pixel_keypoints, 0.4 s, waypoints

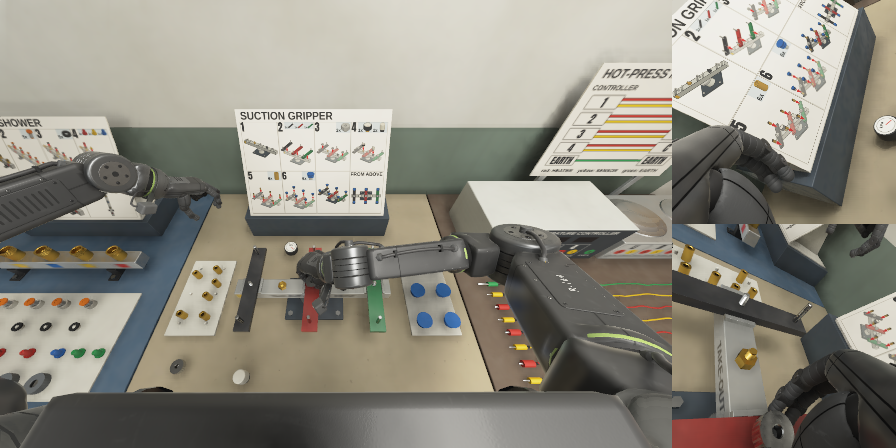R -60 141 556, -3 63 78, -77 -51 39, 23, tips 13 20 104, 20 56 105, 5 56 105, -9 36 47, -18 35 43. L -330 -36 570, 0 61 79, -64 61 -47, 44, tips 13 -11 104, 20 -68 105, 5 -67 105, -8 -34 55, -18 -33 50. Base. Head 0 52. Camera 649, 0 -61 -79

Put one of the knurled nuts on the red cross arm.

R472546499482592497468574502t500499500i500501500m500501500r500499501l500500500 L356431487370497492389476486t500497500i500501500m500501500r499500500l500500499 B500500500 E501499
